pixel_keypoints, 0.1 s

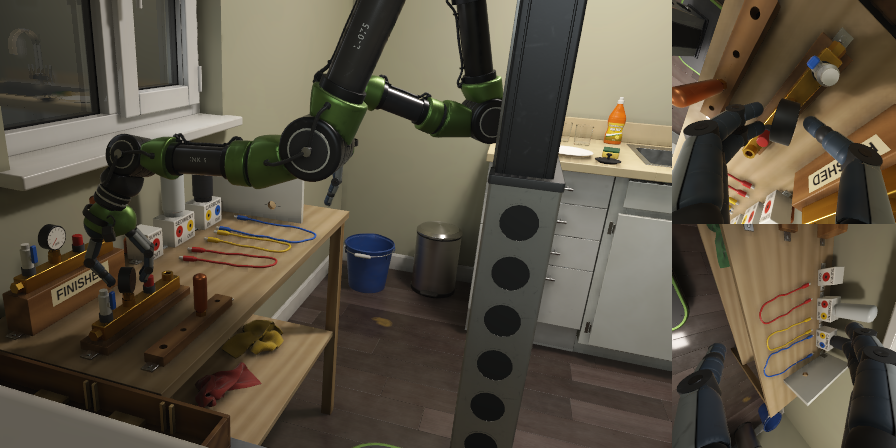R -69 -107 1270, -62 66 43, -72 -69 2, 126, tips 0 -75 146, 12 74 147, -12 74 147. L -400 99 1049, 12 92 37, -97 19 -18, 43, tips 0 30 145, 12 -31 146, -12 -29 146. Base. Camera 1377, 5 -94 -34

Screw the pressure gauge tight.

R501374500i500500500m500500500 L275492490273589482309562518t500507500i500494500m500492500 B500500500
